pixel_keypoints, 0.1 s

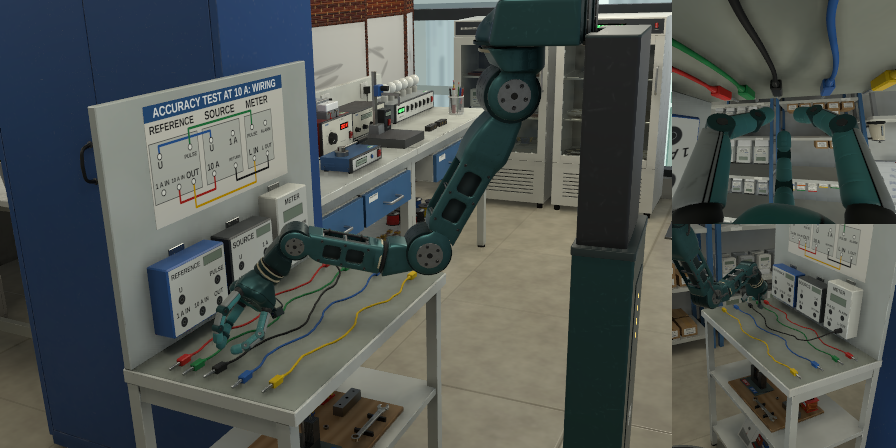R -216 232 1545, -44 81 -38, 46 -16 -87, 28, tips 0 -22 152, 19 11 152, -19 11 152. Base. Camera 1535, -5 -95 -30

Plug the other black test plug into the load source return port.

R419600500386677502395677499t500500500i500500499m500500500 B500500500
